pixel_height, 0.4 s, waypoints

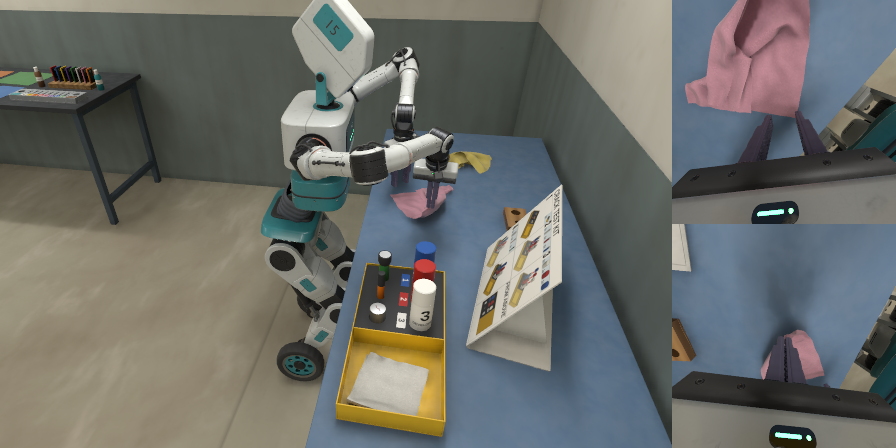R 299 796 1265, 4 97 24, -96 -2 26, 2. L 222 822 1463, 0 100 0, -85 0 -53, 42. Base. Camera 888, -1 57 82, 100 1 0

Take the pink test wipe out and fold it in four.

R430202093500500500502 L394193014500537500500 B500500500
